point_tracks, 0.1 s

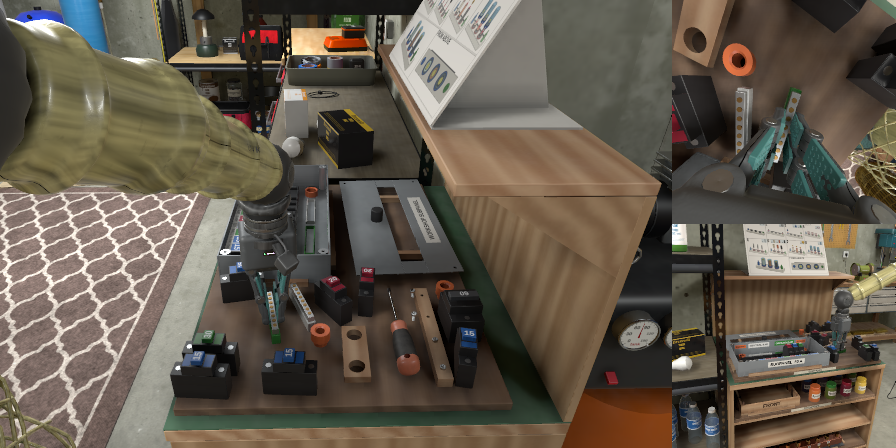R -103 131 782, -1 87 50, -98 10 -20, 9. Camera 558, 1 -86 -50
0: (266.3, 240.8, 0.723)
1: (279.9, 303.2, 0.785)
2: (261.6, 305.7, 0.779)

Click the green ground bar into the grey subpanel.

0: (265.8, 235.2, 0.718)
1: (276.6, 298.9, 0.780)
2: (263.9, 300.5, 0.776)
